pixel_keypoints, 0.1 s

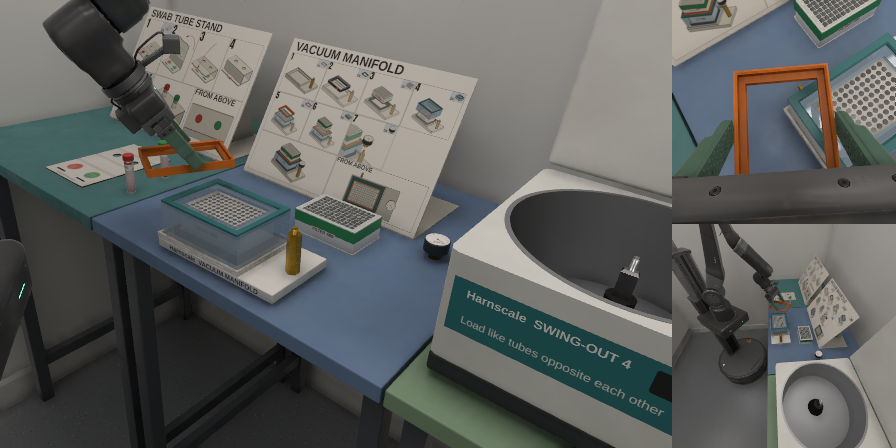R -239 -121 869, 47 62 63, 42 47 -78, 93. Base. Camera 1281, 9 -88 -47

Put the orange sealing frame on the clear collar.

R310298497362374482361410478 B500500500
